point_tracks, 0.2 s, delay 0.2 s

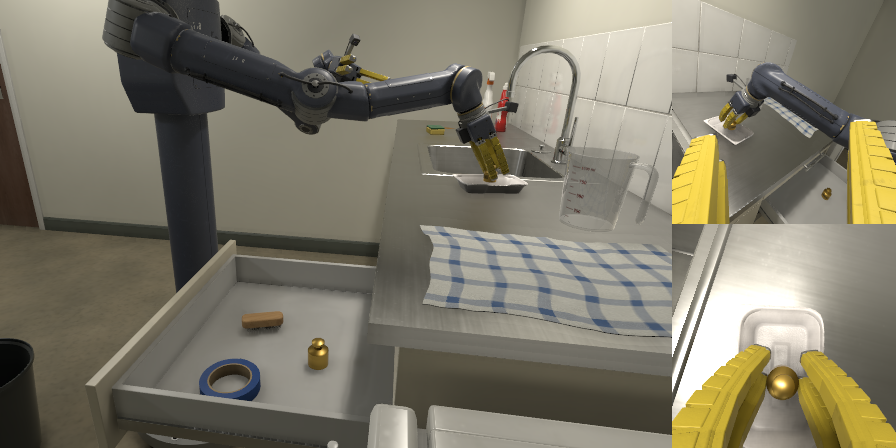R 404 -130 1088, 47 83 31, -1 36 -93, 28. L 98 -419 1211, 53 37 -76, -75 -21 -62, 110. Camera 586, 2 -94 -35
0: (477.6, 128.8, 1.050)
1: (491.8, 169.1, 1.110)
2: (498.3, 173.7, 1.065)
10: (346.3, 69.8, 1.303)
11: (352.9, 64.0, 1.171)
12: (385.5, 83.6, 1.252)

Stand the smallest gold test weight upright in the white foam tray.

0: (477.5, 133.2, 1.054)
1: (493.5, 174.4, 1.101)
2: (496.2, 176.4, 1.082)
